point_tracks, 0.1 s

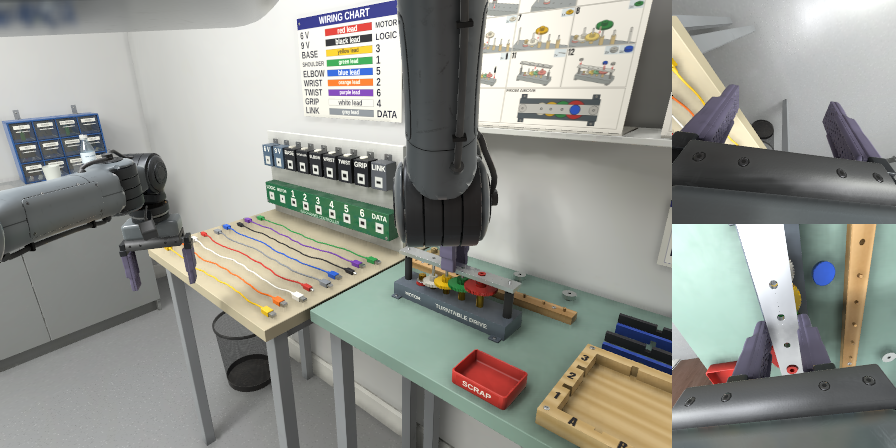R 236 75 837, 7 94 33, 73 -27 62, 32. L -331 106 813, 5 94 35, -98 11 -15, 94. Base. Camera 1261, -5 -94 -35
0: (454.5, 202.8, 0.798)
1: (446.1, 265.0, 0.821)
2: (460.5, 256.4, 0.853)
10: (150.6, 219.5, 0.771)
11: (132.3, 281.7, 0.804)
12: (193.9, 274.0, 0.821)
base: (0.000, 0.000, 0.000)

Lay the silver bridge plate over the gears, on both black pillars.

0: (453.9, 202.0, 0.799)
1: (450.0, 261.3, 0.832)
2: (455.6, 258.0, 0.845)
10: (150.9, 219.4, 0.771)
11: (132.6, 281.6, 0.805)
12: (194.1, 273.9, 0.822)
